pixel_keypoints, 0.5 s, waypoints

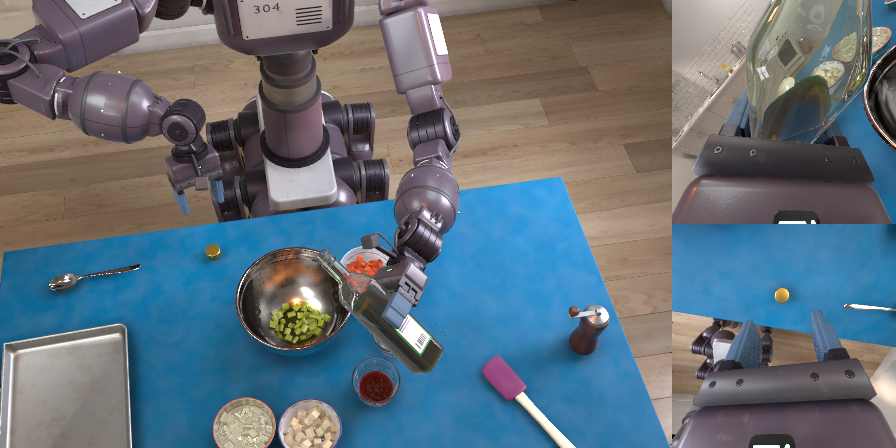R -268 -48 1591, 9 82 57, -86 35 -37, 62. L 77 166 1401, -44 77 -47, -56 18 81, 61. Camera 1431, -2 -57 -82

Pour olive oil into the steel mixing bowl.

R353384500 L585543498540622500565622505
